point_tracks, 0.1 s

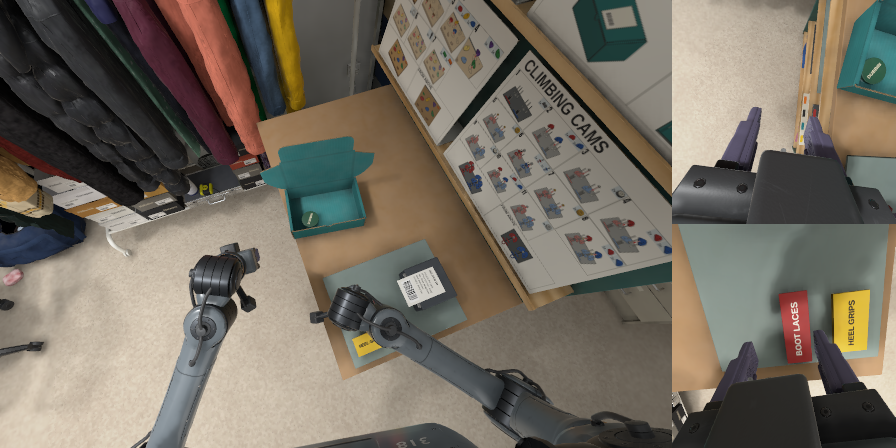R 61 225 730, 17 28 95, 41 85 -32, 64. L -235 86 692, -11 -4 99, 96 -25 10, 50. Base. Head -9 69. Camera 855, 0 -36 -93
0: (352.5, 306.7, 0.617)
1: (350.7, 291.5, 0.744)
2: (364.3, 321.1, 0.717)
10: (230.5, 265.7, 0.572)
11: (256.8, 253.0, 0.695)
12: (229.8, 260.2, 0.688)
base: (0.000, 0.000, 0.000)
head: (-0.151, 1.201)

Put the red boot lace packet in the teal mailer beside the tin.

0: (355.1, 313.1, 0.627)
1: (354.3, 297.4, 0.754)
2: (365.9, 327.8, 0.725)
10: (230.4, 265.6, 0.572)
11: (256.8, 252.9, 0.695)
12: (229.7, 260.1, 0.688)
head: (-0.150, 1.200)
